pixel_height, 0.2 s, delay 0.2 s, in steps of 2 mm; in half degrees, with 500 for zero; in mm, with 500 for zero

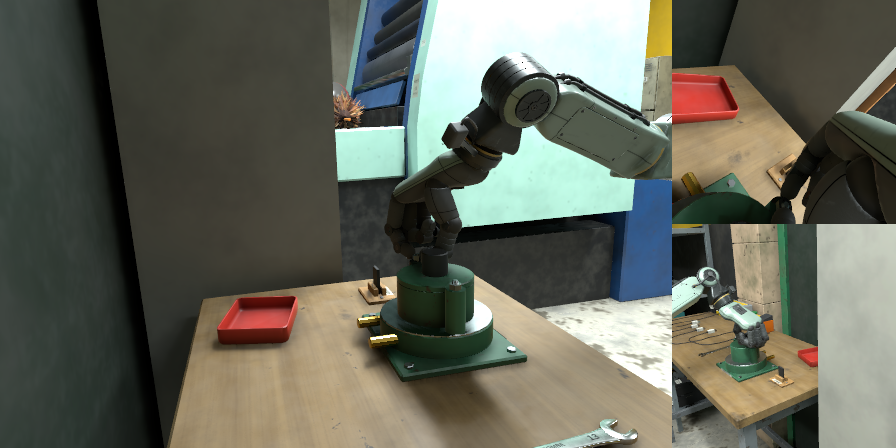R 109 197 632, -9 99 -7, -59 0 80, 2, tips 22 41 129, 24 71 131, 8 52 89, -13 48 79. Camera 1110, -1 21 98, 100 5 0

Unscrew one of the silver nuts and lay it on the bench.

R417259457501508499499t501504497i501495498m500500497r500501498
